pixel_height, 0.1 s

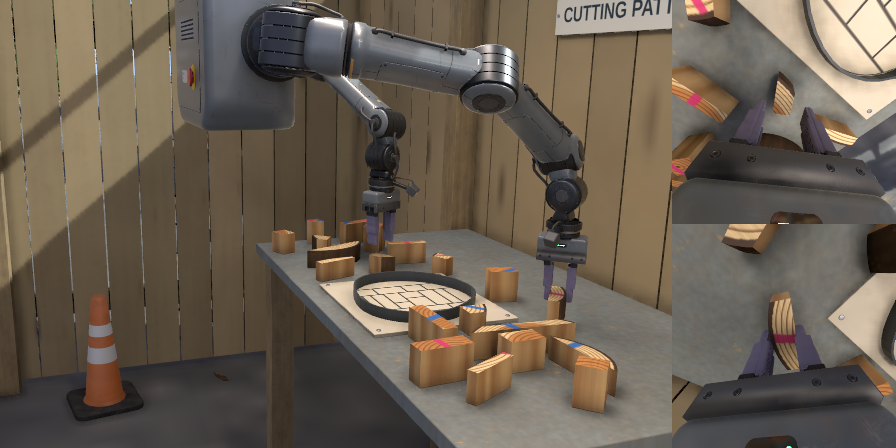R 460 447 1399, 0 100 0, -93 0 36, 32. L 119 424 1777, 0 100 0, -68 0 -73, 50. Base. Camera 520, 0 21 98, 100 -1 0

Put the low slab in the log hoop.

R545268119500489500492 L380236097
